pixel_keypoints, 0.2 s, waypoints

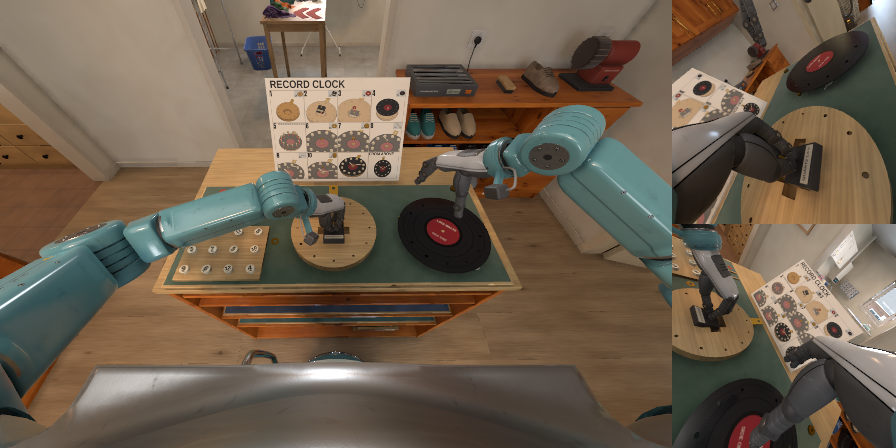R 230 -65 503, 0 57 82, -51 -71 49, 96, tips 15 -12 123, 21 106 124, 4 106 125. L -10 8 597, 4 57 82, -72 58 -37, 0, tips 17 -43 124, 24 -53 126, 6 -48 125. Base. Head 0 55. Camera 551, 0 -57 -82

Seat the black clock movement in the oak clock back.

R625388501i500500500 L491460516491508510497502511t499497500i499502499m500502499 B500500500 E499500
